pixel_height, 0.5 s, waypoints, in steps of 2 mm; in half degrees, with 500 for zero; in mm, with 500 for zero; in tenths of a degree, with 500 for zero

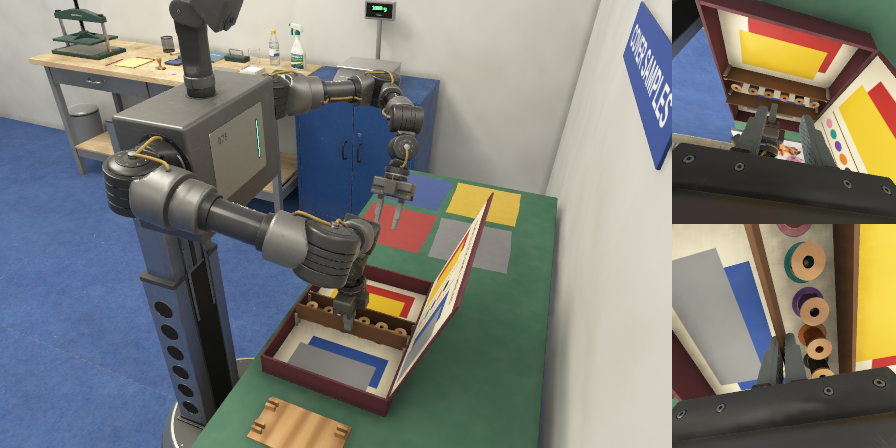R 38 886 864, 0 100 0, 39 0 92, 5. L 139 718 1079, -21 85 -49, 92 0 -40, 40. Base. Camera 1752, 0 56 83, 100 0 0

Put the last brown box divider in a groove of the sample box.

R348327427500501501502 B500500500
